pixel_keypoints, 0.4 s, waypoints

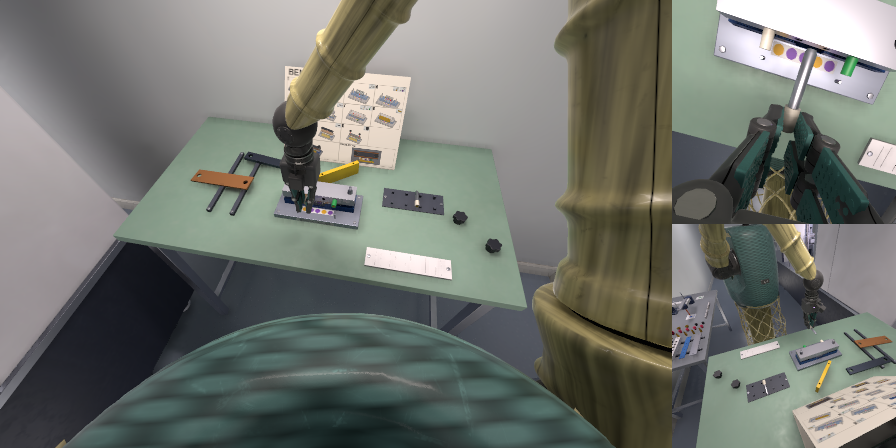R -81 -59 717, -1 59 81, 98 15 -10, 13. Base. Head -3 54. Camera 694, 0 -59 -81

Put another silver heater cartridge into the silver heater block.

R463440582463484570472486572 B500500500
